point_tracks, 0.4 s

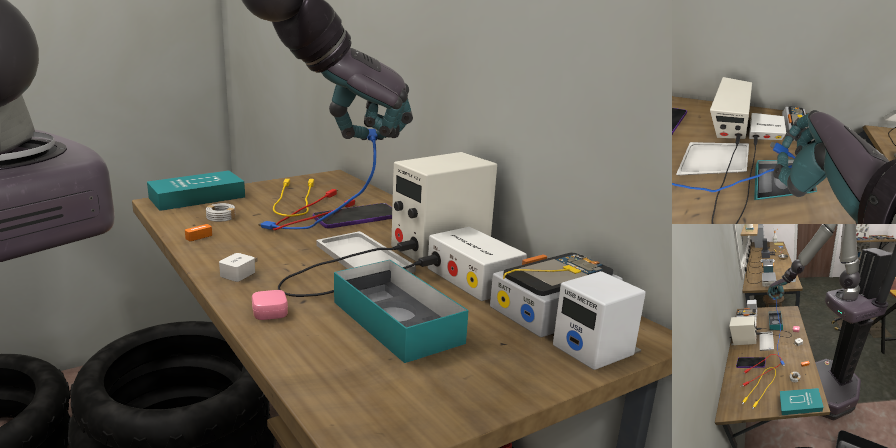R 47 -106 811, 1 79 61, 100 -5 5, 1, tips 18 35 106, 19 59 109, 6 45 62, -10 42 56, -22 42 51. Base. Camera 408, 0 -94 -35
0: (374.5, 52.0, 0.738)
1: (363.3, 141.5, 0.810)
2: (379.6, 140.8, 0.811)
3: (0.018, 0.035, 0.106)
4: (0.019, 0.059, 0.109)
5: (0.006, 0.045, 0.062)
6: (-0.010, 0.042, 0.056)
7: (-0.022, 0.042, 0.051)
base: (0.000, 0.000, 0.000)

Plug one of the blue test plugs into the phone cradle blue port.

0: (401.8, 83.1, 0.703)
1: (399.8, 172.7, 0.778)
2: (416.0, 173.7, 0.771)
3: (0.021, 0.061, 0.087)
4: (0.024, 0.032, 0.087)
6: (-0.011, 0.043, 0.056)
